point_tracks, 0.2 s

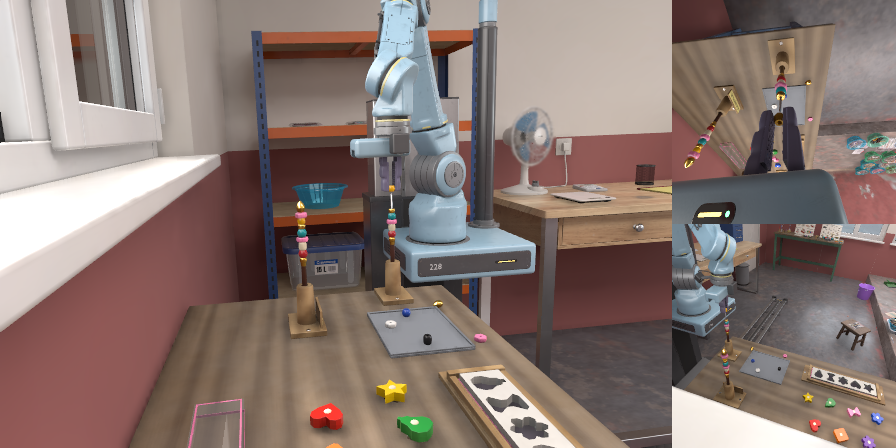R 108 -75 920, 4 98 19, 96 -8 25, 11. Camera 330, -4 -98 -19
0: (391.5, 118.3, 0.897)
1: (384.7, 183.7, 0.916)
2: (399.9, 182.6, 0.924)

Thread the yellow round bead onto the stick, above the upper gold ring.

0: (391.2, 121.6, 0.899)
1: (387.1, 186.6, 0.920)
2: (397.0, 185.9, 0.925)
